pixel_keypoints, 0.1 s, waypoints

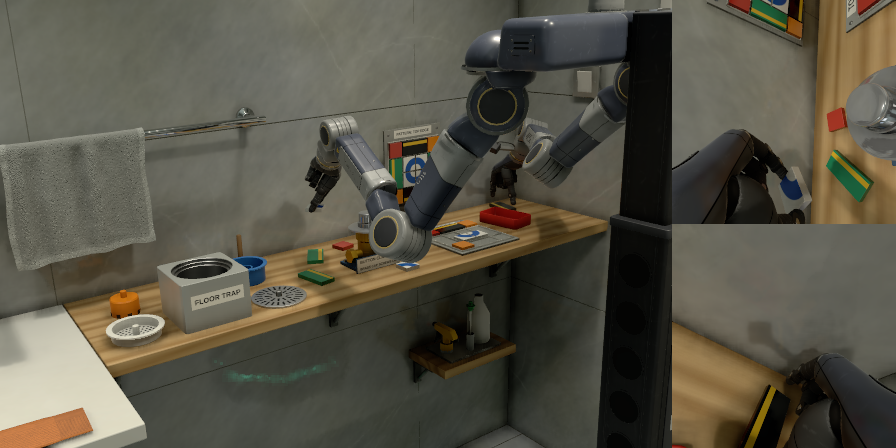R 494 -81 2093, 4 96 28, -35 -25 90, 63, tips 15 -6 125, 15 100 125, 6 44 74, -10 40 66, -21 39 60. L -48 -47 1677, -44 83 35, -21 29 -94, 21, tips 15 -21 124, 15 -71 125, 7 -45 63, -10 -43 56, -22 -41 51. Base. Camera 1400, -5 -96 -29

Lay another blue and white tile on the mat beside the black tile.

R665398500671462502658454498t500500500i500500500m500500500r500500500l500500500 L533398513511463523515458514t500494499i500506499m500500501r500500501l500499499 B501501500
